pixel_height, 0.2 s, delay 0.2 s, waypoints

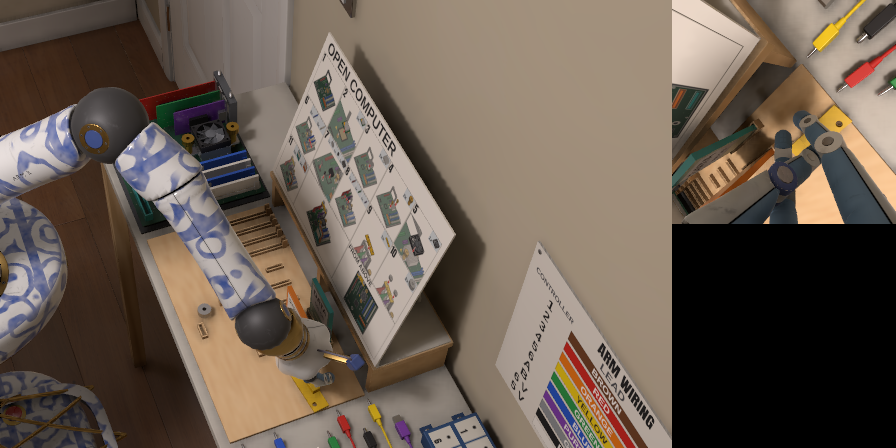R 79 1455 872, 38 88 28, -69 48 -54, 30, tips 0 34 130, 12 12 155, -15 8 156. Base. Camera 1516, 5 78 62, 100 -6 0

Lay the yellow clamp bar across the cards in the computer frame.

R319366060489485503499t500500500i500499499m500500500 B500500500
